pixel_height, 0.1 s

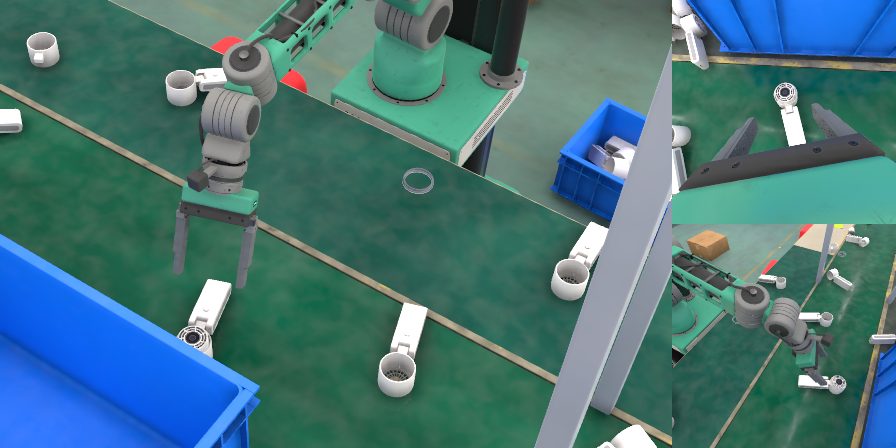R -154 1421 1098, -13 85 -51, -97 0 24, 93. Camera 1556, 3 76 65, 100 -3 0

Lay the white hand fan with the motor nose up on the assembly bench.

R201299101494498501500
